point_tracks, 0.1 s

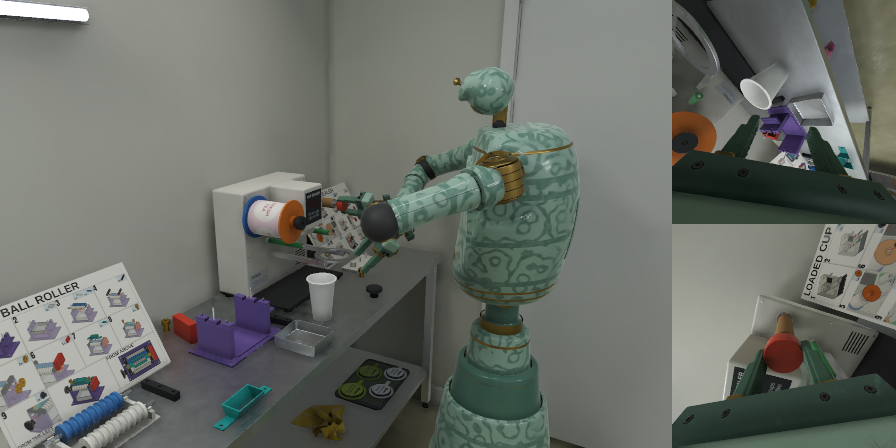R 25 -68 1871, -87 -14 47, 24 71 66, 47. L 76 105 1532, -61 69 38, 21 60 -77, 66. Base. Camera 1520, -1 -96 -28
0: (372.7, 208.3, 1.814)
1: (339.9, 197.0, 1.848)
2: (344.3, 210.7, 1.893)
10: (388.0, 230.7, 1.487)
11: (365.0, 269.0, 1.499)
12: (357.6, 249.7, 1.565)
base: (0.000, 0.000, 0.000)

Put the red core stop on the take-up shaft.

0: (370.9, 208.1, 1.816)
1: (338.6, 197.9, 1.854)
2: (342.4, 209.5, 1.892)
10: (388.0, 230.7, 1.487)
11: (364.9, 269.0, 1.499)
12: (357.6, 249.7, 1.565)
